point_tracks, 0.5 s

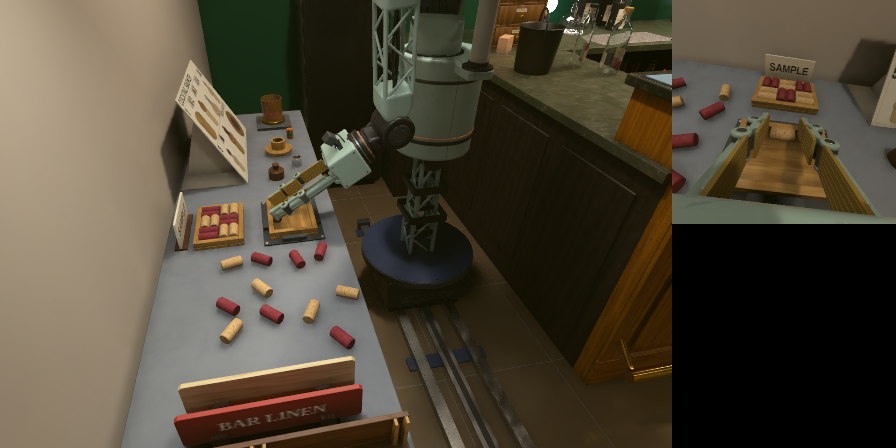R -143 -51 1057, -82 54 19, -18 -57 80, 53. Base. Camera 625, -1 -81 -58
0: (317.1, 176.3, 1.034)
1: (279.8, 210.7, 1.028)
2: (277.6, 195.4, 1.087)
base: (0.000, 0.000, 0.000)

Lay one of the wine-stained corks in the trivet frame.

0: (320.7, 168.4, 0.992)
1: (283.6, 206.6, 0.978)
2: (278.7, 189.6, 1.042)
